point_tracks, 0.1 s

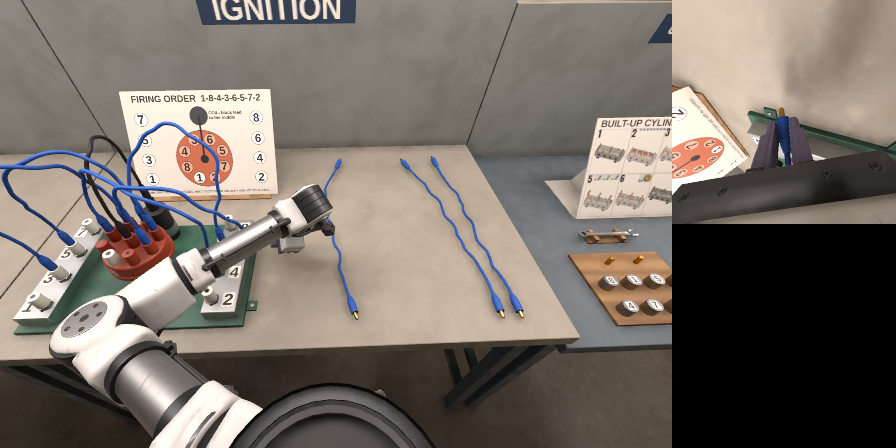R -152 39 756, -47 33 82, 18 94 -27, 15. Base. Head -2 47. Camera 633, 0 -68 -73
0: (291.1, 222.6, 0.657)
1: (273.2, 231.8, 0.760)
2: (275.0, 245.2, 0.751)
base: (0.000, 0.000, 0.000)
head: (-0.029, 0.821)

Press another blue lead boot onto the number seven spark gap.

0: (285.3, 208.9, 0.621)
1: (268.9, 223.0, 0.723)
2: (269.4, 231.0, 0.717)
